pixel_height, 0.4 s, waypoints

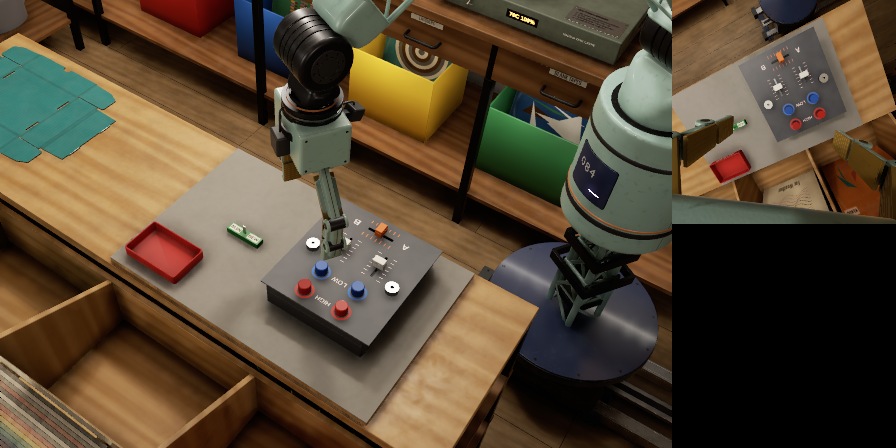R -9 932 840, 0 100 1, 37 1 -93, 176. Base. Camera 1154, 3 75 66, 100 -4 0

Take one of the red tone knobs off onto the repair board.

R310215222499500500500 B526462567
